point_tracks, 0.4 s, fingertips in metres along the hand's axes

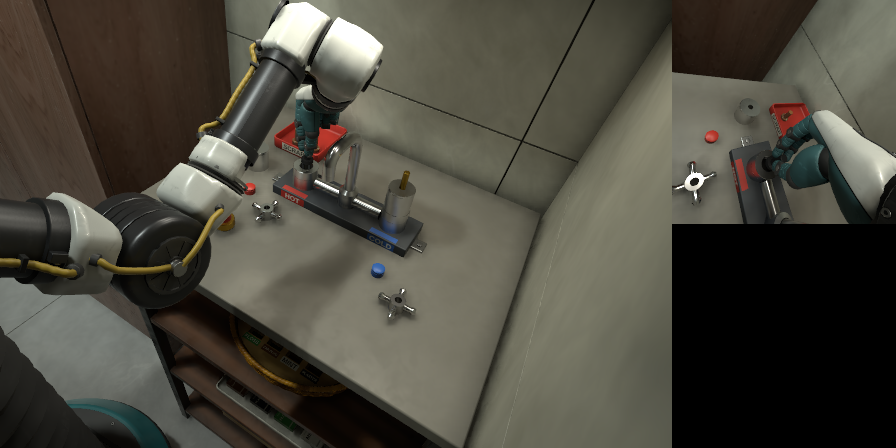R -48 -133 696, -12 70 70, -24 -70 67, 3, tips 15 37 124, 23 54 125, 6 57 126, -10 43 57, -22 42 51. Base. Camera 500, 11 -71 -70
0: (312.4, 78.4, 0.612)
1: (308.4, 149.1, 0.689)
2: (305.8, 141.4, 0.704)
3 thumb: (0.015, 0.037, 0.124)
4 index: (0.023, 0.054, 0.125)
5 middle: (0.006, 0.057, 0.126)
6 ring: (-0.010, 0.043, 0.057)
7 little: (-0.022, 0.042, 0.051)
base: (0.000, 0.000, 0.000)

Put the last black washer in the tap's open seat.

0: (310.9, 82.3, 0.617)
1: (307.6, 151.9, 0.694)
2: (305.3, 145.0, 0.708)
3 thumb: (0.015, 0.044, 0.122)
4 index: (0.023, 0.052, 0.125)
5 middle: (0.006, 0.051, 0.123)
6 ring: (-0.011, 0.043, 0.057)
7 little: (-0.021, 0.041, 0.052)
